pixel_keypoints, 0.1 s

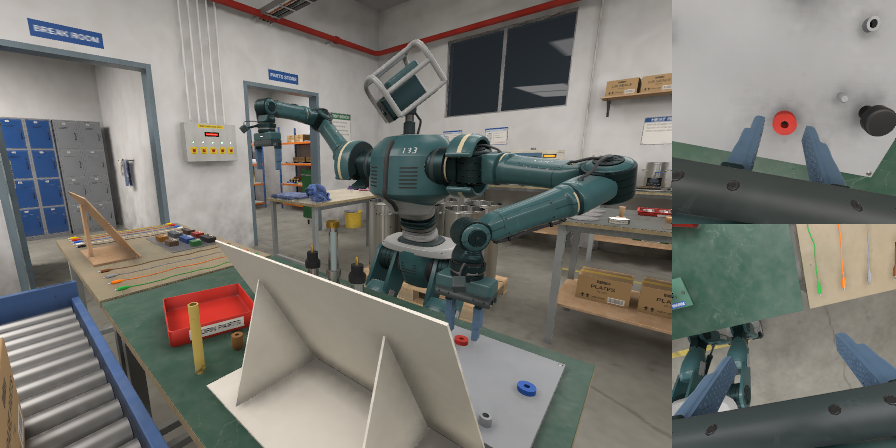R -250 -214 1199, 2 98 20, -72 -13 68, 110. L 269 224 686, 1 98 21, -72 -14 68, 43. Base. Camera 395, -2 -98 -20

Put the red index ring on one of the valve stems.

L628582503 B500500500
